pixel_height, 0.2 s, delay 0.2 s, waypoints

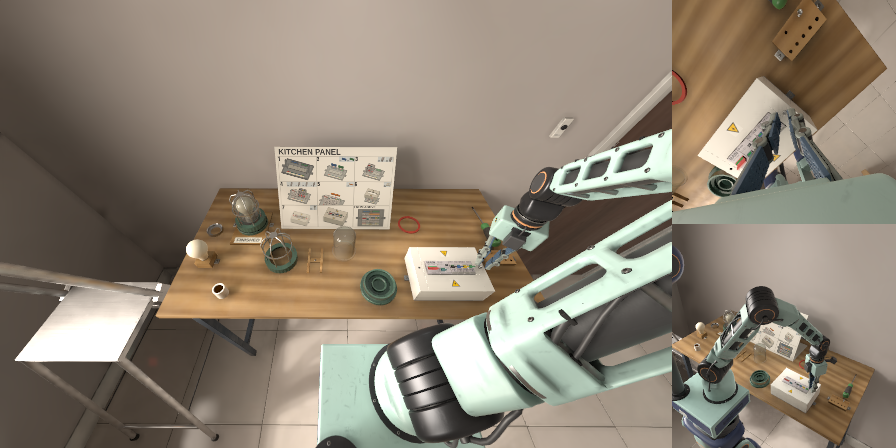R 438 571 335, 1 100 -1, 83 -1 -55, 15. Base. Head 0 50. Camera 687, 0 77 64, 100 0 0

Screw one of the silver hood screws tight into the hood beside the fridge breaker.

R485260115499399500500 B500500500 E503499
